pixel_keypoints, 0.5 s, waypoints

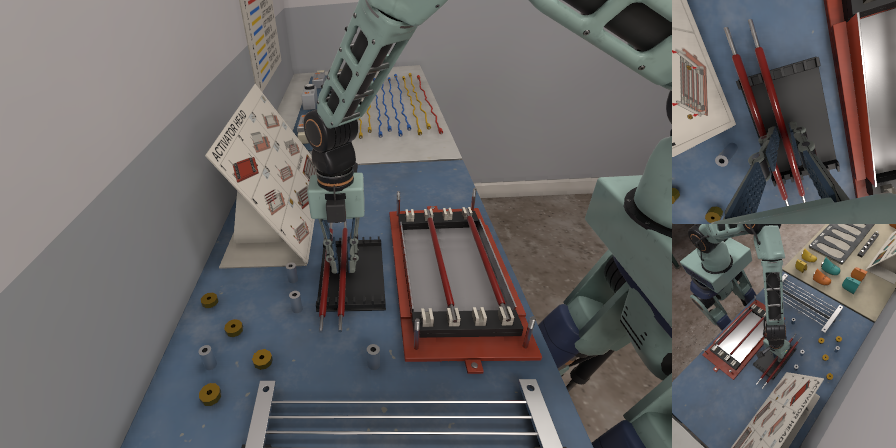R 14 74 815, 8 82 57, 100 -3 -9, 21. Base. Camera 564, -8 -81 -57

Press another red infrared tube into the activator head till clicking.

R501479501501554500510554502 B500500500
